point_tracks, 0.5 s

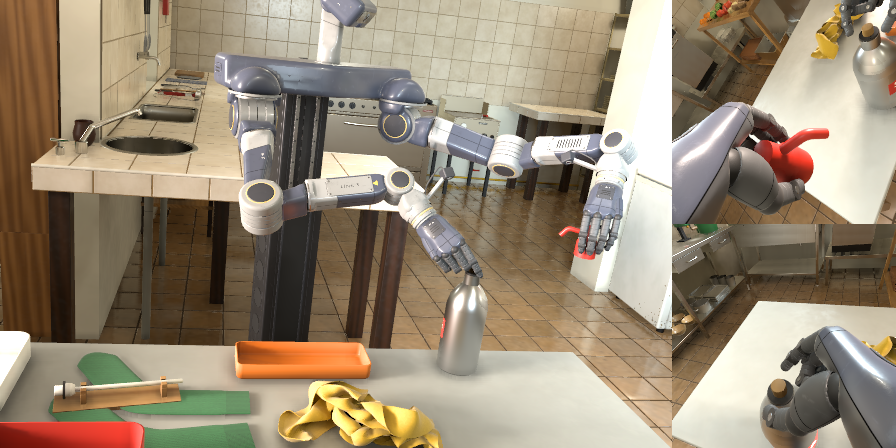R 292 91 1390, 61 71 34, 17 31 -94, 28, tips 15 18 125, 15 78 126, 6 44 74, -10 40 67, -21 39 60. L 552 46 1432, -10 95 30, 45 -22 87, 37, tips 16 -20 124, 22 -72 125, 4 -71 126, -12 -64 121, -28 -66 110. Base. Camera 703, 11 -95 -29
0: (440.4, 225.7, 1.349)
1: (467.4, 261.6, 1.412)
2: (475.6, 269.8, 1.368)
3: (0.015, 0.018, 0.125)
4: (0.015, 0.078, 0.126)
5: (0.006, 0.044, 0.074)
6: (-0.010, 0.040, 0.067)
7: (-0.021, 0.039, 0.060)
10: (597.7, 191.5, 1.396)
11: (587.0, 240.8, 1.456)
12: (584.0, 247.2, 1.407)
13: (0.016, -0.020, 0.124)
14: (0.022, -0.072, 0.125)
15: (0.004, -0.071, 0.126)
16: (-0.012, -0.064, 0.121)
17: (-0.028, -0.066, 0.110)
base: (0.000, 0.000, 0.000)

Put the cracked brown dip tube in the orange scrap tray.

0: (440.3, 225.5, 1.349)
1: (468.5, 262.5, 1.406)
2: (474.3, 268.4, 1.375)
3: (0.015, 0.025, 0.124)
4: (0.016, 0.066, 0.125)
5: (0.006, 0.043, 0.073)
6: (-0.010, 0.040, 0.064)
7: (-0.021, 0.039, 0.059)
10: (597.6, 191.2, 1.396)
11: (586.5, 241.3, 1.450)
12: (584.4, 246.0, 1.414)
13: (0.019, -0.049, 0.115)
14: (0.021, -0.053, 0.120)
15: (0.004, -0.059, 0.122)
16: (-0.013, -0.064, 0.122)
